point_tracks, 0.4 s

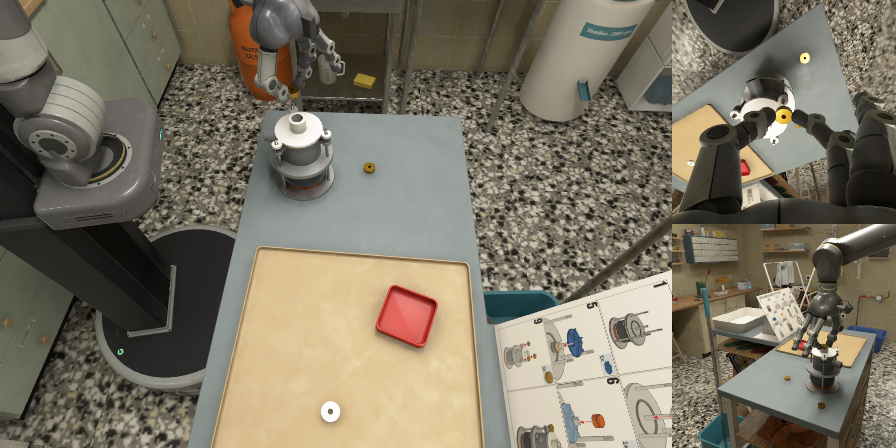R -83 -258 749, 2 53 85, 59 -69 41, 20, tips 0 -23 176, 30 98 175, 0 20 177, -30 98 175. Camera 1563, -2 -53 -85
0: (281.5, 23.0, 0.648)
1: (283.2, 90.4, 0.741)
2: (297.1, 78.5, 0.758)
3: (0.000, -0.023, 0.176)
4: (0.030, 0.098, 0.175)
5: (0.000, 0.020, 0.177)
6: (-0.030, 0.098, 0.175)

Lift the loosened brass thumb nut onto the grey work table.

0: (315.6, 23.3, 0.620)
1: (315.4, 91.0, 0.716)
2: (324.2, 83.1, 0.727)
3: (0.000, -0.014, 0.172)
4: (0.030, 0.098, 0.176)
5: (0.000, 0.007, 0.173)
6: (-0.030, 0.098, 0.176)
